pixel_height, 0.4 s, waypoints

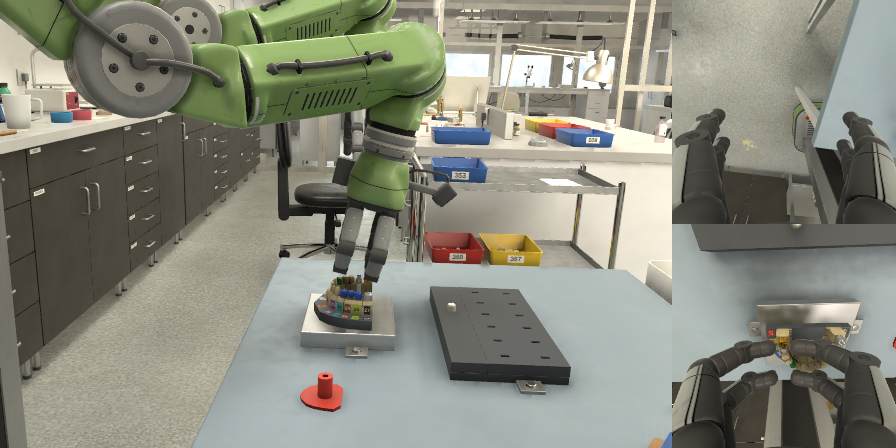R 27 241 741, -22 98 1, -6 0 -100, 14, tips 18 -15 130, 18 15 131, -18 14 130, -18 -15 130. L 49 141 1097, 0 100 0, 9 0 -100, 126, tips 18 74 147, 18 -74 147, -18 -74 147, -18 74 147. Base. Camera 298, 1 24 97, 100 -2 0

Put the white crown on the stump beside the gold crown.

R391258080500504500501t500500500i500500500m500500500r500500501 L362153157 B500500500
